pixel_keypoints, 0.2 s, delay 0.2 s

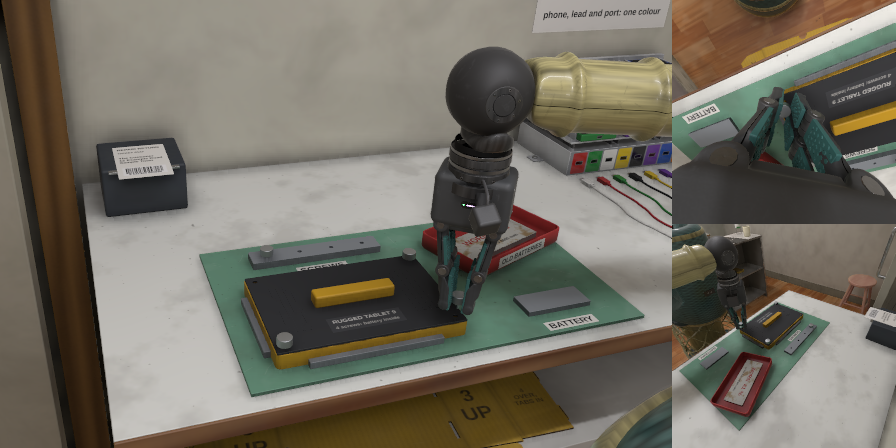R 141 73 827, -5 88 47, -95 -19 26, 13. Camera 513, 5 -88 -47

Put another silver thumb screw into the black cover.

R636455503631592515612601489
